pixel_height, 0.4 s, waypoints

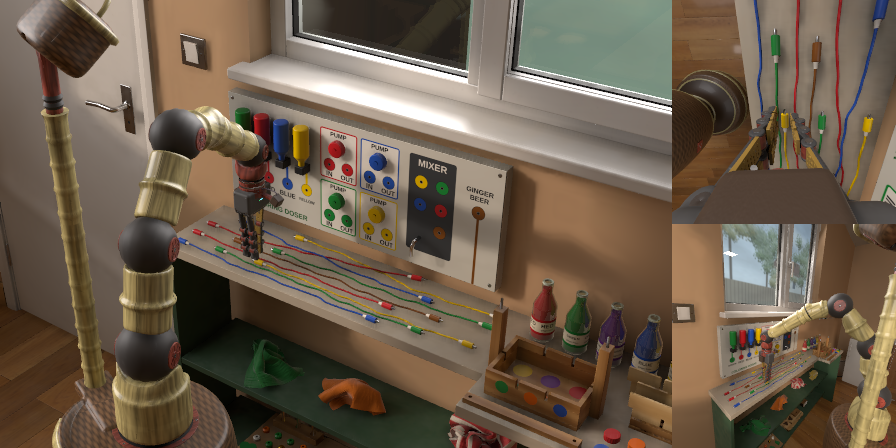R -203 1300 2130, 0 100 1, 56 0 83, 20. Base. Camera 1346, 0 50 87, 100 0 0

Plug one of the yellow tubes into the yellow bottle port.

R263259020500498500500 B500500500
